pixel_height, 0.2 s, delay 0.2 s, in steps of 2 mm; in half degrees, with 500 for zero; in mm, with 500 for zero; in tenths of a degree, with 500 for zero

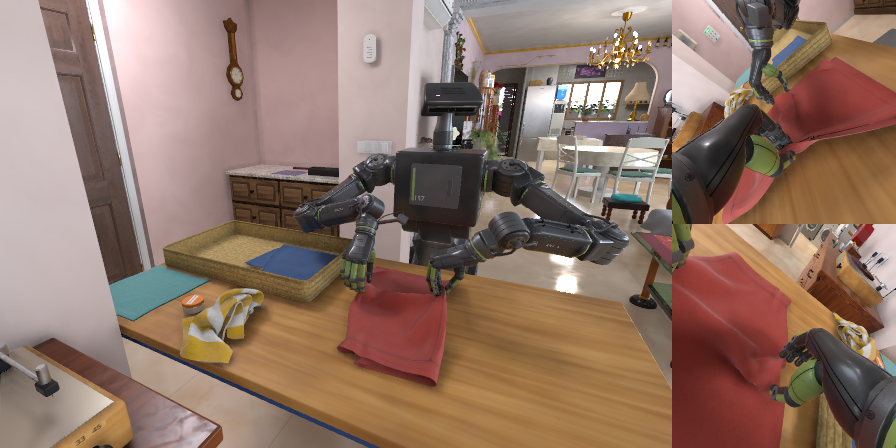R 76 446 838, 6 100 -3, -45 0 -89, 46, tips 15 16 124, 21 77 126, 4 77 125, -13 77 121, -27 80 109. L 256 413 746, -13 99 7, 88 15 -44, 0, tips 17 -31 123, 21 -46 124, 5 -46 125, -12 -47 122, -28 -49 110. Base. Camera 1295, 0 31 95, 100 1 0

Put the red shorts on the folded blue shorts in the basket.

R364286419t500500500i500500500m500500500r500500500l500500500 L438287441t502473489i498515492m500507496r500500500l500500500 B500500500
